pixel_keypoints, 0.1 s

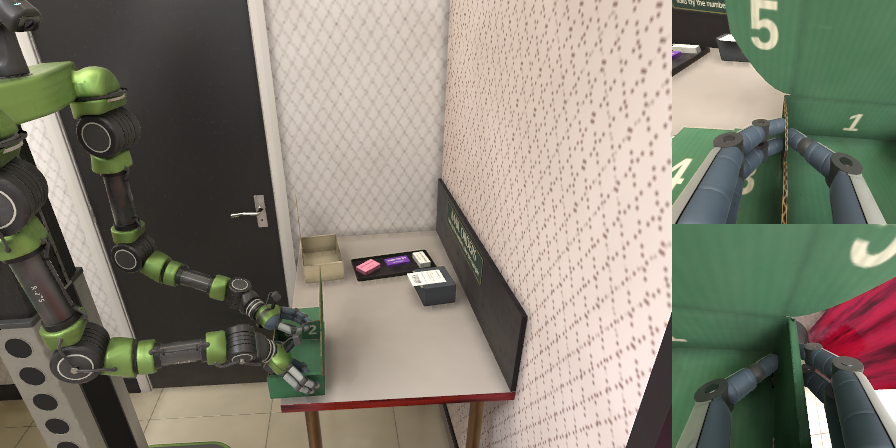R -60 423 1172, 77 64 10, 1 14 -99, 4, tips 0 -13 141, 12 11 145, -12 5 145. L -92 309 1360, 95 28 15, 1 45 -90, 0, tips 0 9 144, 12 -6 146, -12 -5 145. Base. Camera 1797, -6 -89 -45

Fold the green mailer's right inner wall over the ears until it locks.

R437705490475735497475741504t500500502i500493498m500493497 L431636500469653500469646500t500478488i500522487m500518491 B500500500
